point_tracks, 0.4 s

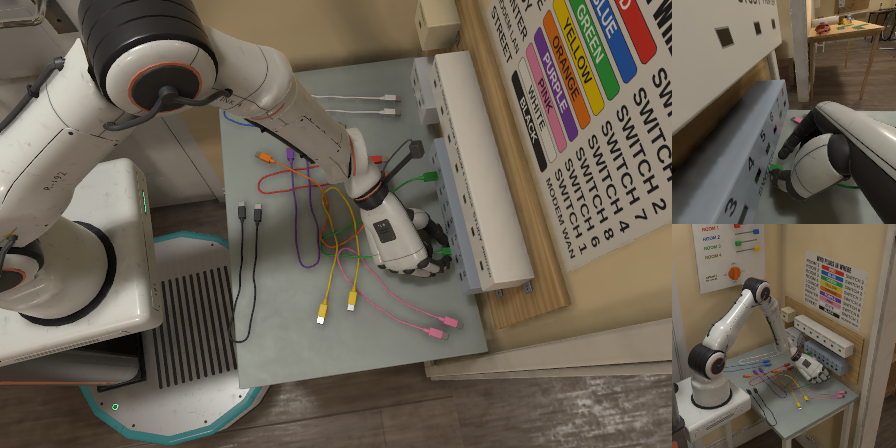R 211 50 916, 68 17 71, 8 95 -30, 7, tips 21 46 176, 22 88 178, 9 62 105, -14 57 94, -30 55 85. Camera 920, -1 -32 -95
0: (407.4, 239.3, 0.830)
1: (440.7, 241.7, 0.920)
2: (442.7, 255.1, 0.912)
3: (0.021, 0.046, 0.176)
4: (0.022, 0.088, 0.178)
5: (0.009, 0.062, 0.105)
6: (-0.014, 0.057, 0.094)
7: (-0.030, 0.055, 0.085)

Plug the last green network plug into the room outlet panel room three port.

0: (410.0, 238.7, 0.831)
1: (443.1, 241.2, 0.921)
2: (445.1, 254.4, 0.912)
3: (0.022, 0.046, 0.176)
4: (0.021, 0.087, 0.178)
5: (0.009, 0.061, 0.105)
6: (-0.014, 0.057, 0.093)
7: (-0.030, 0.055, 0.084)
